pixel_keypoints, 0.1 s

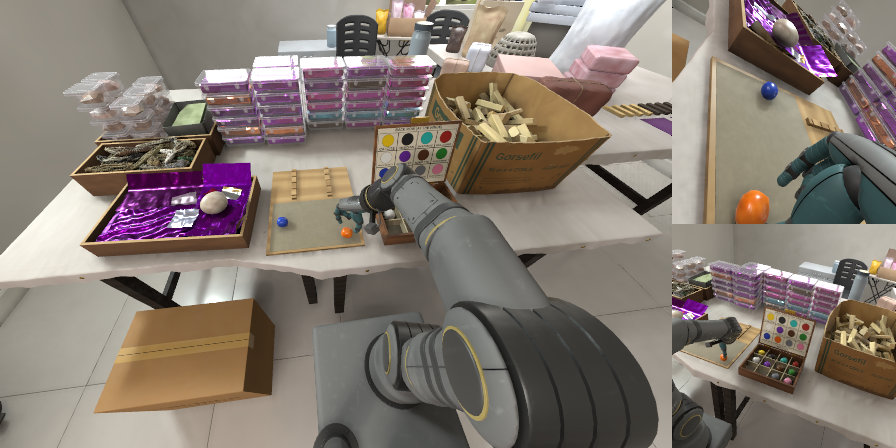R 32 3 599, 0 63 78, -79 -48 39, 25, tips 12 13 105, 13 65 105, 5 36 62. Base. Camera 525, 0 -63 -78

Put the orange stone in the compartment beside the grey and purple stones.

R513452503519508500502494505t500500500i500500500m500500500
